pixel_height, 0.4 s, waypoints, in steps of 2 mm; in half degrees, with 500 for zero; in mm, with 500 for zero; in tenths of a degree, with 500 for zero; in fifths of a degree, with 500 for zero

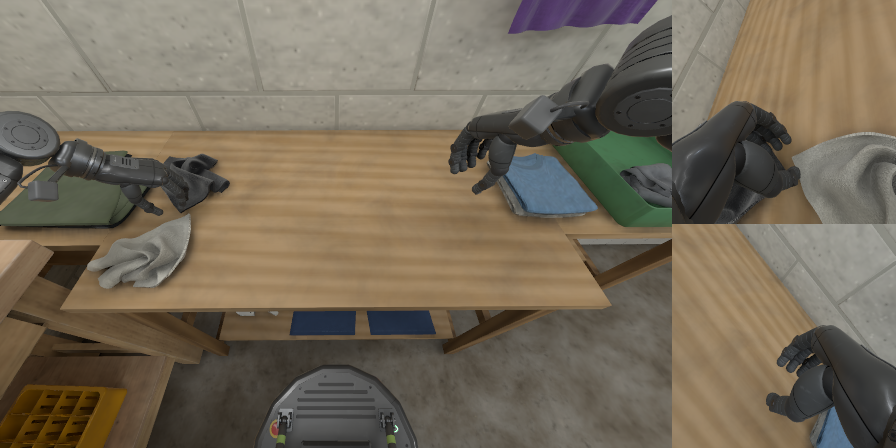R 223 288 309, 0 100 0, -34 0 94, 36, tips 15 21 125, 21 72 125, 4 72 125, -13 72 121, -27 74 109. L -370 421 353, 0 100 -1, -89 0 -46, 30, tips 15 -24 124, 21 -69 125, 4 -69 125, -13 -70 122, -27 -72 109. Base. Head 0 46. Camera 1271, 0 81 59, 100 0 0

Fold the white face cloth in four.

R468175491500500500501i500500500m500500501r500500500l500500500 L178222399501501501501t500500500i500500500m500500500r500500500l500500500 B500500500 E499500
